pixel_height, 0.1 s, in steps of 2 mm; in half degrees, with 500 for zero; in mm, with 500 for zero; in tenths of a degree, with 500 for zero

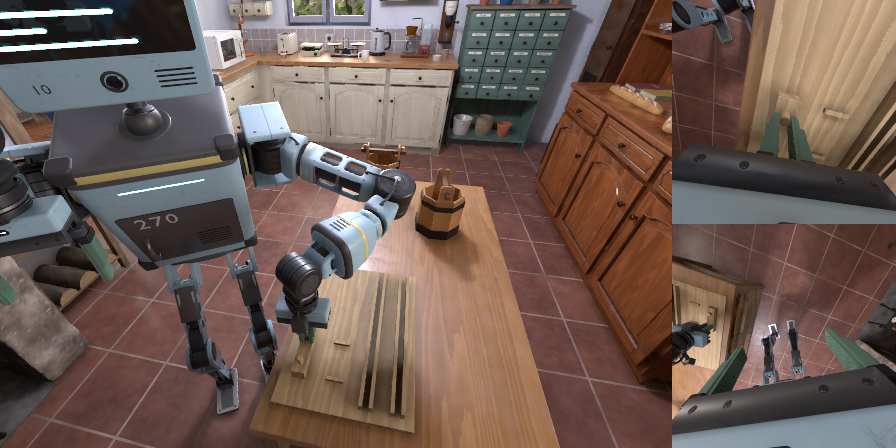R -398 325 301, 0 100 0, -94 0 -34, 110. L -82 658 428, 0 100 0, 99 0 -16, 12. Base. Camera 1510, -1 61 80, 100 2 0

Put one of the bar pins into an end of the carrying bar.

R057281592 L306334429500500500488 B500500500
